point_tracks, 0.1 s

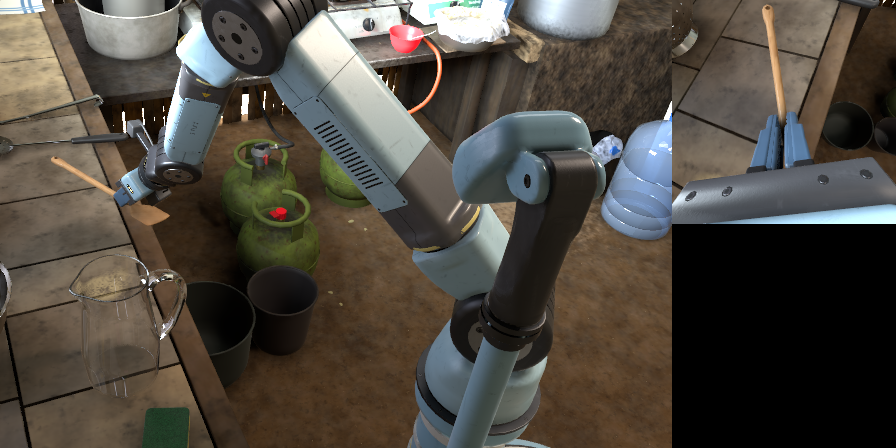R -400 -53 1427, -62 29 73, 57 -47 67, 10. Camera 1709, 10 -77 -63
0: (152.2, 173.6, 1.339)
1: (118.1, 198.3, 1.417)
2: (130.0, 191.3, 1.437)

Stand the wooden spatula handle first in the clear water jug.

0: (152.4, 172.1, 1.338)
1: (120.0, 195.9, 1.418)
2: (128.2, 191.0, 1.432)
